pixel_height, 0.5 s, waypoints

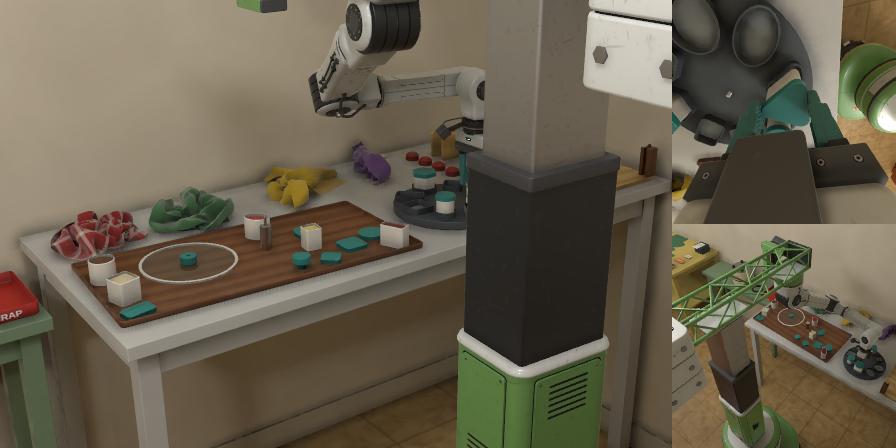R 304 713 2057, 0 100 0, 55 0 -84, 54. Base. Camera 810, -1 37 93, 100 3 0

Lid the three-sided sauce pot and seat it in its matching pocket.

R474189077500500500490 B500500500
